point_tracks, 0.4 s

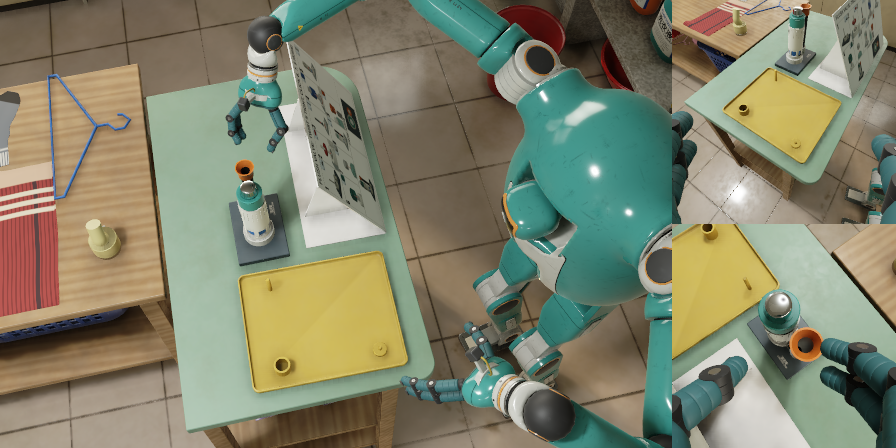R -167 -174 1648, -14 79 59, -93 -31 20, 53, tips 0 -36 146, 12 35 147, -12 35 146. L 177 223 1324, -55 -22 80, 73 -60 34, 126, tips 0 75 145, 12 -74 147, -12 -74 147. Base. Camera 1660, -3 -48 -88
0: (259.8, 87.8, 1.578)
1: (270.8, 144.6, 1.641)
2: (238.8, 134.2, 1.656)
3: (0.000, -0.036, 0.146)
4: (0.012, 0.035, 0.147)
5: (-0.012, 0.035, 0.146)
10: (491.8, 383.8, 1.227)
11: (469.9, 328.4, 1.349)
12: (410.3, 385.7, 1.299)
13: (0.000, 0.075, 0.145)
14: (0.012, -0.074, 0.147)
15: (-0.012, -0.074, 0.147)
base: (0.000, 0.000, 0.000)

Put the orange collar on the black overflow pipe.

0: (280.9, 68.8, 1.572)
1: (286.1, 131.3, 1.608)
2: (253.1, 121.1, 1.623)
10: (491.8, 383.6, 1.227)
11: (469.9, 328.3, 1.348)
12: (410.3, 385.6, 1.299)
